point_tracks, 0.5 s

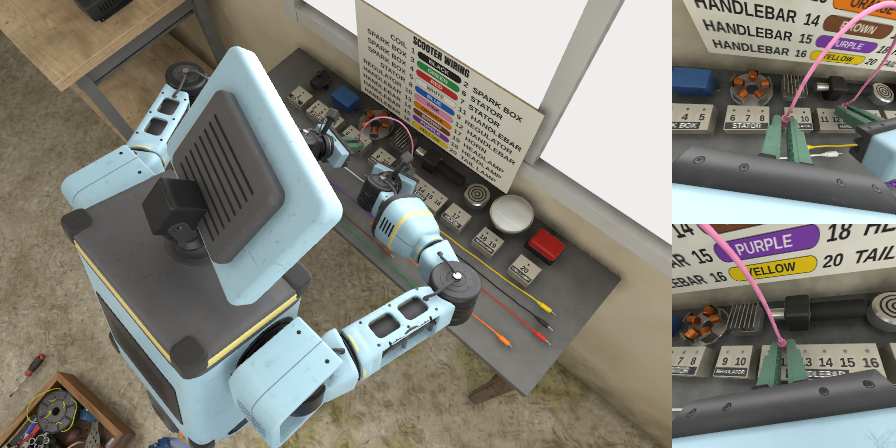R 192 -141 1284, 48 -34 81, 83 47 -30, 10. L 56 -211 1276, 68 -16 71, 56 74 -37, 10. Base. Camera 1189, -10 -41 -91
0: (389.2, 182.2, 1.187)
1: (402.2, 167.5, 1.288)
2: (411.9, 172.4, 1.280)
10: (324.3, 145.0, 1.190)
11: (359.3, 147.0, 1.270)
12: (352.9, 139.4, 1.281)
base: (0.000, 0.000, 0.000)

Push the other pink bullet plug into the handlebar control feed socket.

0: (389.1, 184.9, 1.199)
1: (403.5, 171.1, 1.299)
2: (410.0, 174.4, 1.293)
10: (324.2, 145.0, 1.190)
11: (358.1, 145.7, 1.272)
12: (353.8, 140.6, 1.280)
